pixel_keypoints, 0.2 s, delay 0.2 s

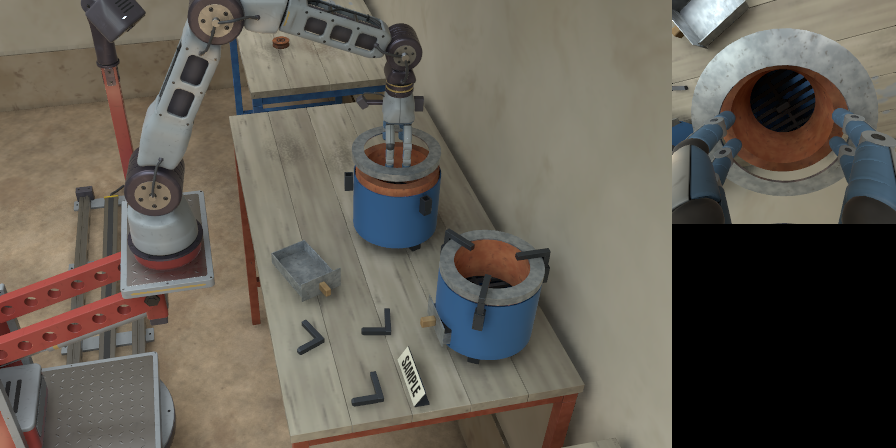R 135 -166 1762, 0 78 63, 0 -63 78, 109, tips 18 -63 147, 18 62 148, -18 64 148, -18 -61 148. Base. Camera 1205, -1 -78 -63

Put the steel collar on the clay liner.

R562322501562419496558365504t500483494i500536482m500528488r500462482
